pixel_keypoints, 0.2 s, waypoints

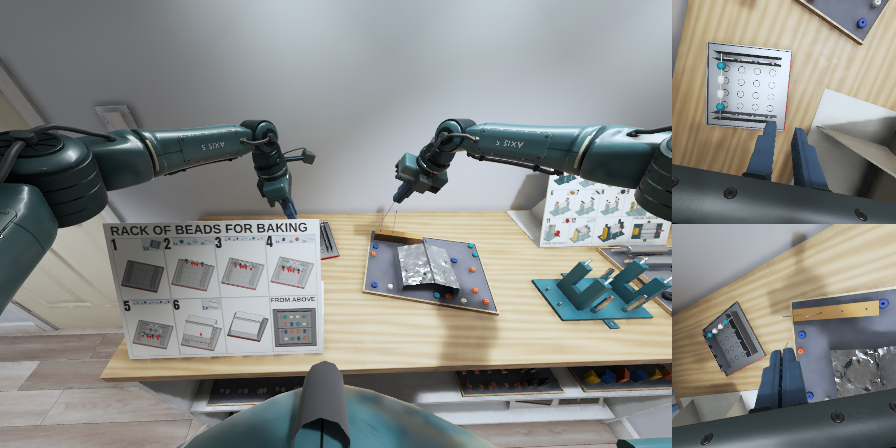R 167 -70 643, -33 50 80, 93 31 20, 1. L -112 -24 620, 21 72 66, 12 65 -75, 18. Base. Camera 571, 0 -76 -65

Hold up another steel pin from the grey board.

R588418496552460487556463487 L438425499 B500500500
